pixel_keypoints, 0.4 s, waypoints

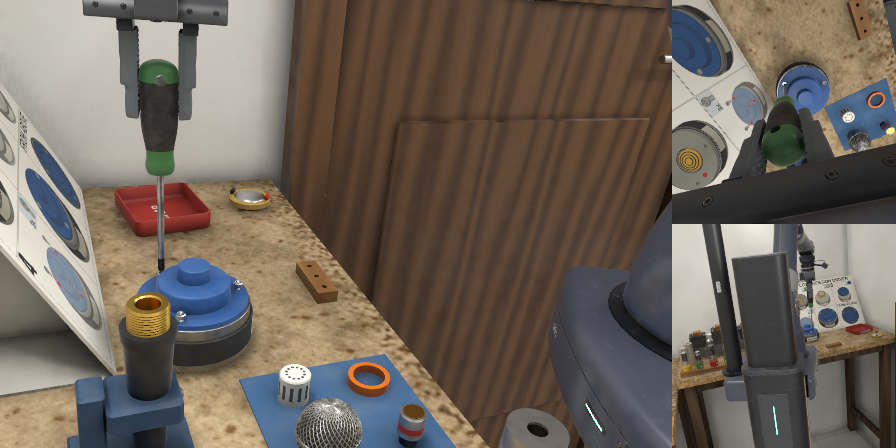R -154 -105 575, -10 90 43, 98 1 22, 32. Camera 392, 11 -90 -42

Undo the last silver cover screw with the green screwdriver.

R325119500311310531341328469
